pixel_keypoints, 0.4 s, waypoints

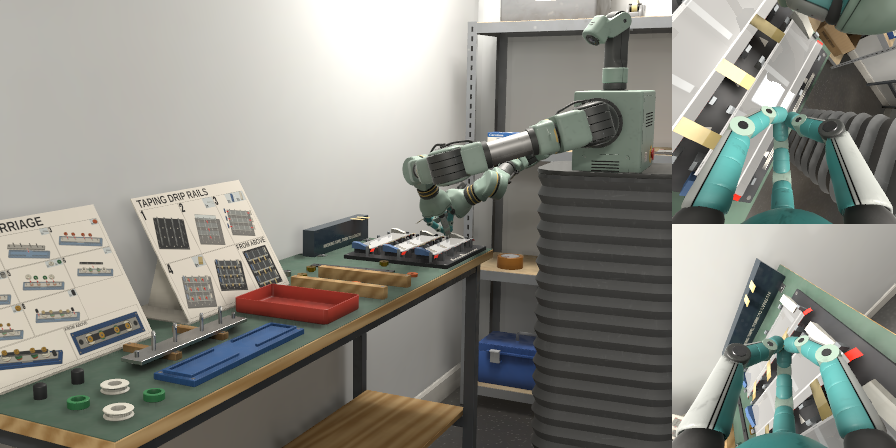R 288 -22 2772, -78 40 49, 42 91 -9, 0, tips 0 -8 147, 6 4 146, -7 4 146. L 325 19 2597, 40 72 57, 63 -67 39, 1, tips 0 9 146, 11 2 147, 0 -5 145. Base. Camera 505, 0 -99 -16

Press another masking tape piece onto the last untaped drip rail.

R657469471623495471627504471t500506497i494496496m506496496 L599465511614507510612511511t500498498i496501498m501502500 B500500500
